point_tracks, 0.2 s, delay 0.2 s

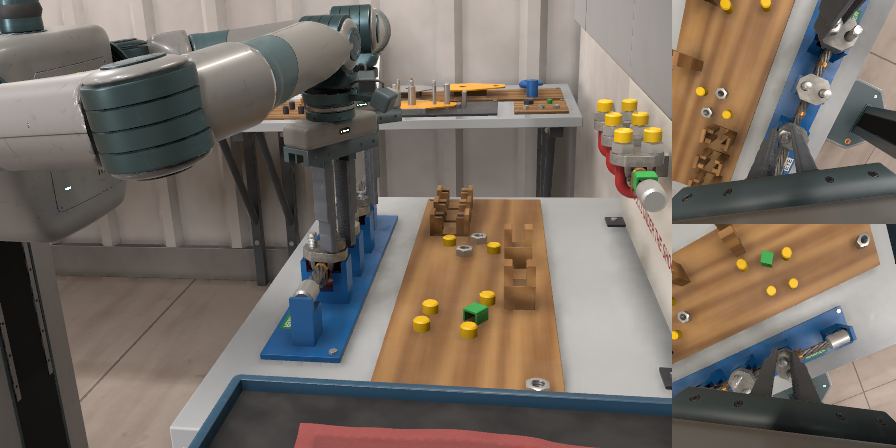R 3 20 1038, 6 95 32, -71 26 -65, 23. L 41 -42 1212, 7 94 32, -95 16 -28, 23. Camera 447, -6 -94 -33
0: (331.9, 151.5, 1.000)
1: (348.1, 233.5, 1.053)
2: (325.6, 242.3, 1.024)
10: (356.6, 121.7, 1.173)
11: (348.0, 198.6, 1.206)
12: (373.5, 194.5, 1.218)

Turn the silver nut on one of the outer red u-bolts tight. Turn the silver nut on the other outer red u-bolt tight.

0: (331.6, 151.5, 1.000)
1: (351.3, 232.3, 1.056)
2: (322.7, 243.1, 1.022)
10: (357.0, 121.6, 1.173)
11: (345.4, 200.1, 1.199)
12: (376.5, 192.8, 1.225)
